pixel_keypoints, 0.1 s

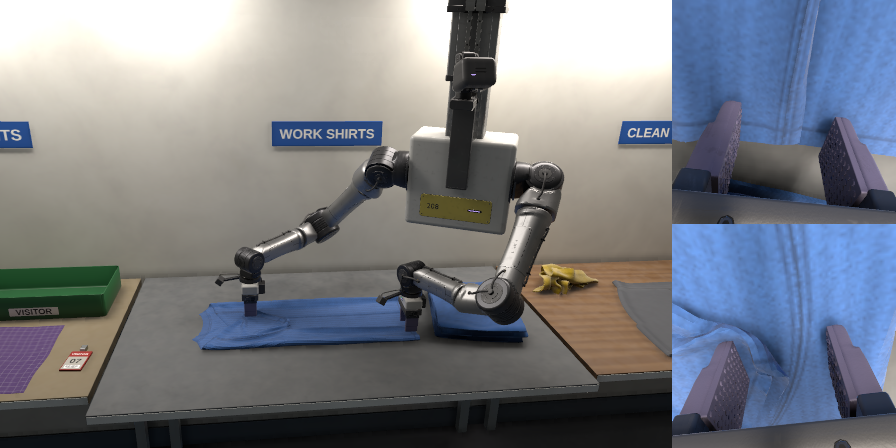R -283 278 1851, -3 94 35, -13 -35 93, 56. L 233 315 1793, -2 94 35, -13 -35 93, 56. Base. Camera 944, 2 -94 -35

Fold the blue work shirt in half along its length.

R414573502414630502415614502 L574594502568634502574652502 B500500500
